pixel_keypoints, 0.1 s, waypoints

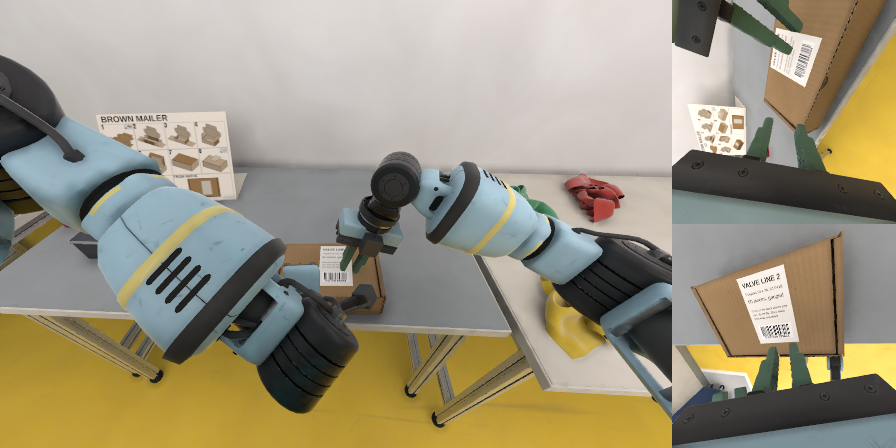R 30 85 484, -31 74 60, 95 23 21, 16. L -69 110 420, -21 -3 98, 0 100 3, 31. Base. Head 0 42. Camera 516, 0 -74 -67

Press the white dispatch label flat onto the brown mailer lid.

R563480432516546431552557451 L455617455454614469454546467 E497499
